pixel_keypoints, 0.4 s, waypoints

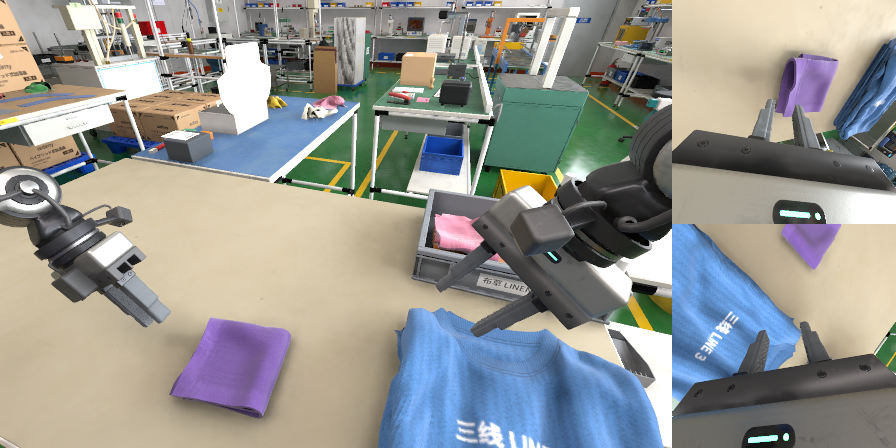R 139 84 329, -44 62 65, -55 -76 35, 44. L -264 130 443, 51 77 38, 83 -31 -47, 26. Base. Head 20 34. Camera 449, 0 -82 -57

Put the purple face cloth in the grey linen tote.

R562537636539666609490613574 L249541500326629500308637500 B500500500
